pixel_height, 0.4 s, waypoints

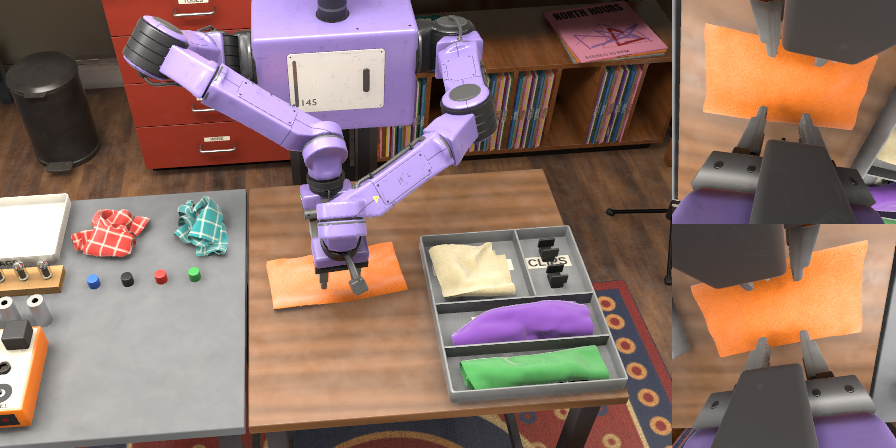R -37 1125 1032, 4 97 -22, -98 0 -17, 45. L -21 1126 941, -4 97 22, 99 1 17, 47. Base. Camera 1177, -2 72 69, 100 2 0

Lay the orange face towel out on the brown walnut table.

R330255018500501500500 L337286016500501500500 B500500500
